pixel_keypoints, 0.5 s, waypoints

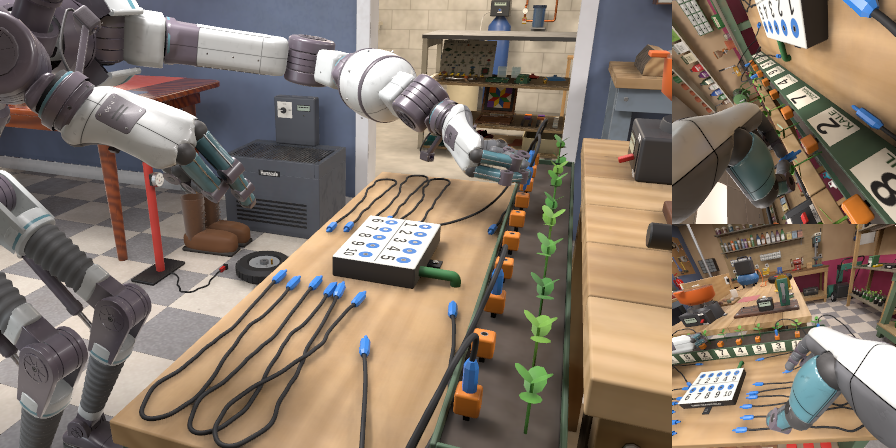R -145 -43 697, 39 52 76, 81 20 -56, 50, tips 22 10 154, 21 106 154, 9 55 93. L 326 -89 976, 93 31 -19, 32 -45 83, 0, tips 26 -42 134, 27 -68 136, 9 -57 78. Base. Camera 409, 0 -93 -37

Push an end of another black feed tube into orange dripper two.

R315347500358438502400454498t500500500m500500500 L624394502693424503692430503t500492496i501506497m500501501 B500500500
